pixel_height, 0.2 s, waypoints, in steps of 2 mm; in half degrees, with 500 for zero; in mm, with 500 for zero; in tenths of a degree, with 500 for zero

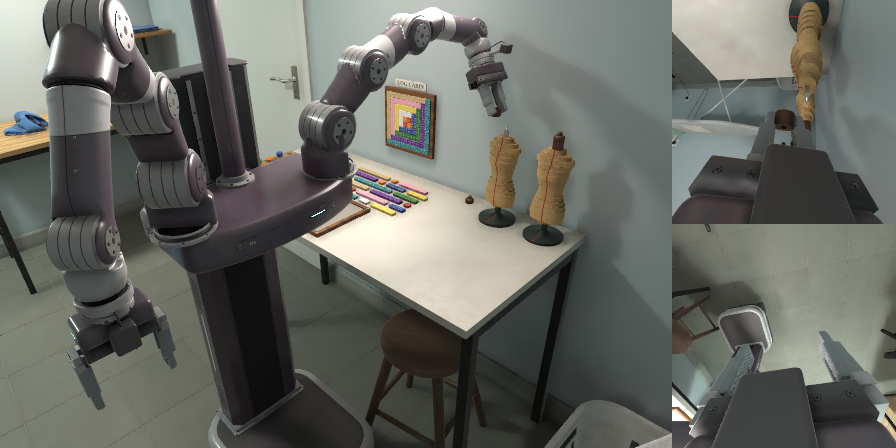R -318 508 495, 0 100 0, -75 0 -66, 94. L 415 407 1313, 23 82 -53, 92 -1 39, 26. Base. Camera 1514, -3 49 87, 100 6 0

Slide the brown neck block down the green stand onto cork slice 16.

R133375503 L495108551501483499490 B500500500
